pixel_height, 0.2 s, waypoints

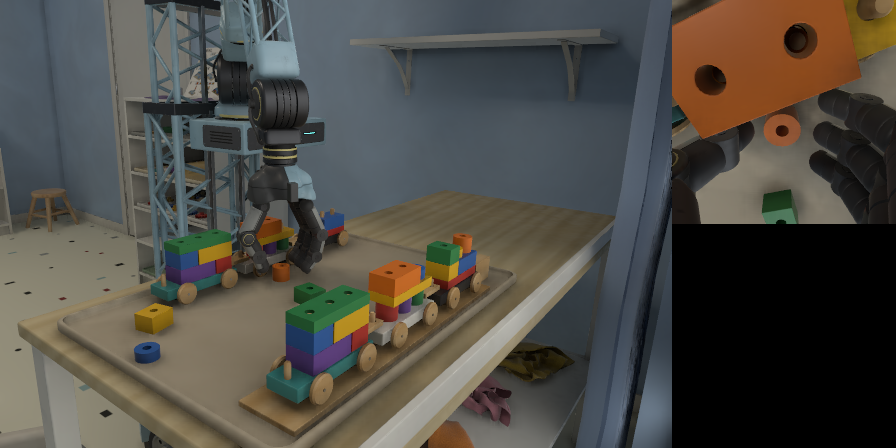R -93 310 897, 1 100 1, 89 -1 45, 49, tips 0 -37 176, 30 35 178, 0 35 178, -30 35 178. Base. Camera 357, 1 26 97, 100 -2 0

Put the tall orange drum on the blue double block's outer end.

R281263037500500500493t500507498i500497499m500496500r500496499 B500500500
